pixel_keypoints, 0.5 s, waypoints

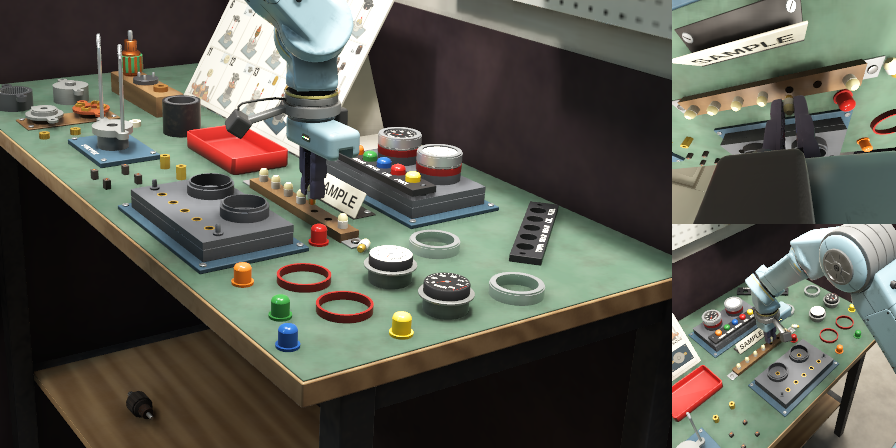R -31 -48 1375, -2 93 36, 53 31 -79, 10. Camera 496, 3 -93 -36

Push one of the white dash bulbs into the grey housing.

R420261451416408450425415455
